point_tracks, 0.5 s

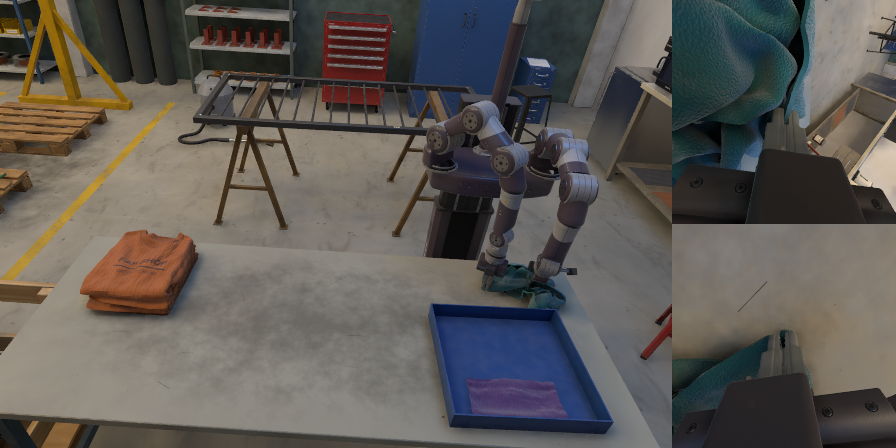R 549 224 1646, -5 81 58, -89 -30 35, 5. L 747 178 1660, 26 21 94, 33 -94 12, 3. Base. Camera 1952, 5 -81 -58
0: (492.9, 258.9, 1.577)
1: (488.1, 285.2, 1.642)
2: (481.4, 282.9, 1.650)
10: (542.7, 267.5, 1.547)
11: (537.9, 268.3, 1.662)
12: (536.2, 274.2, 1.659)
base: (0.000, 0.000, 0.000)

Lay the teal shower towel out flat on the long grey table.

0: (494.0, 253.0, 1.558)
1: (489.1, 280.0, 1.623)
2: (482.1, 277.0, 1.634)
10: (549.5, 261.5, 1.528)
11: (541.3, 265.7, 1.643)
12: (540.1, 270.9, 1.639)
